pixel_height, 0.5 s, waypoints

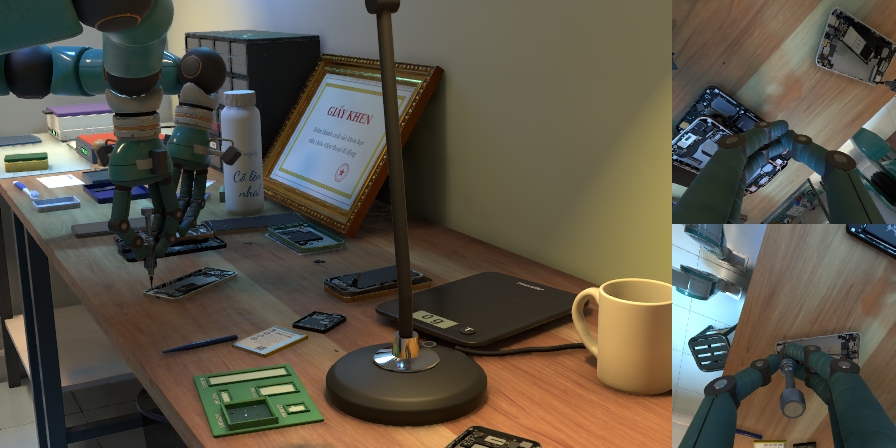R -258 326 1183, 1 100 0, 61 0 79, 4, tips 0 -11 145, 12 10 146, -12 11 146. L -250 339 1356, -20 95 -24, -34 -29 -89, 0, tips 0 5 145, 12 -3 147, -12 -5 146. Base. Camera 391, -1 25 97, 100 2 0

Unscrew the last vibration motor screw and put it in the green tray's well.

R145244068500500500496t500521489i500485493m500482492 L175223052t500498500i500502499m500501499 B500500500
